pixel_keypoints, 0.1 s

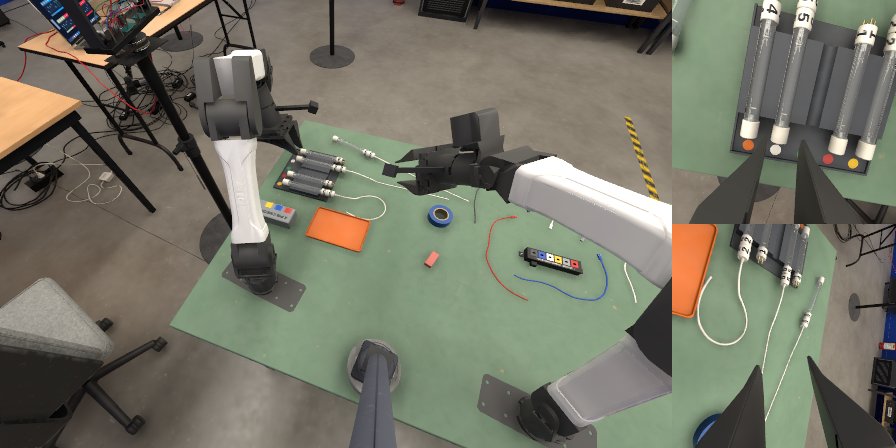R 144 -115 635, -30 -18 94, -14 -96 -23, 42. L -112 -221 833, 26 61 75, -31 79 -53, 29. Camera 1433, 0 -55 -83

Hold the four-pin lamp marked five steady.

R584410512552432508552389510 L445331500
